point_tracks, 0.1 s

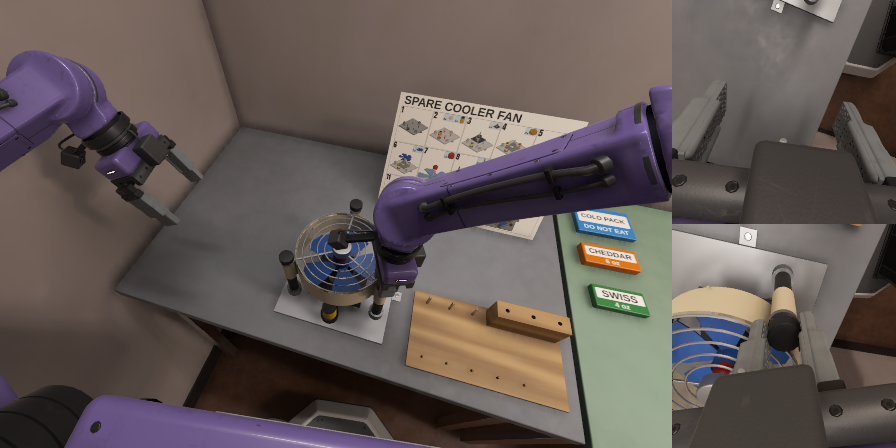R 89 107 555, -1 59 81, 10 80 -59, 27. L -274 -50 538, 37 58 72, -12 80 -58, 94. Base. Head 8 54. Camera 679, 0 -59 -81
0: (394.5, 246.6, 0.458)
1: (381.2, 269.8, 0.569)
2: (386.3, 293.6, 0.541)
10: (120.5, 142.5, 0.451)
11: (166.1, 220.4, 0.505)
12: (192.9, 172.2, 0.571)
base: (0.000, 0.000, 0.000)
head: (0.134, 0.942)

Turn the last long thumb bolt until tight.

0: (393.5, 246.9, 0.458)
1: (383.6, 271.2, 0.567)
2: (383.5, 292.0, 0.543)
10: (119.5, 142.7, 0.451)
11: (165.4, 220.6, 0.505)
12: (192.3, 172.2, 0.571)
